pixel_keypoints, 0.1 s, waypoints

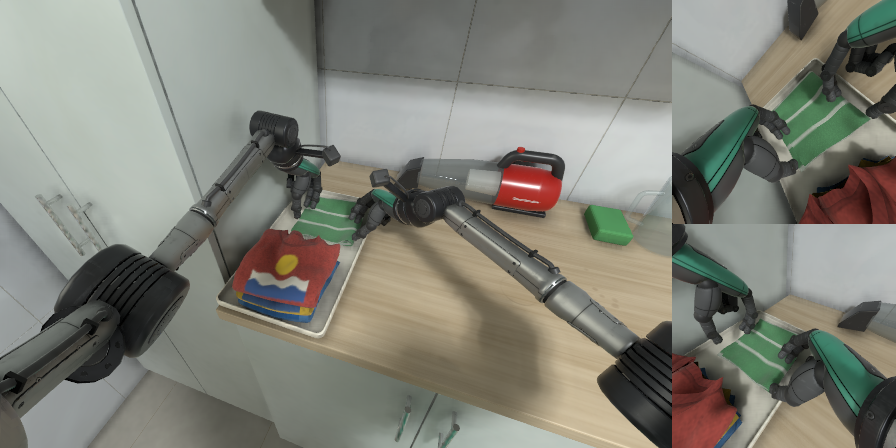R 45 4 698, -57 59 58, 2 -69 73, 42, tips 15 18 124, 23 75 125, 6 75 126, -10 40 66, -22 39 60. L -71 -37 720, -12 84 53, -40 45 -80, 41, tips 15 -19 124, 24 -75 125, 6 -75 125, -10 -41 66, -22 -39 59. Base. Head 10 38. Camera 1384, -1 -75 -66

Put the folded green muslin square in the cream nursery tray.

R560448495524518492522486499t500499500i500500500m500500500r500500500l500501499 L471393494460480489475461498t500500500i500500500m500500500r500500500l501499499 B500500500 E499503
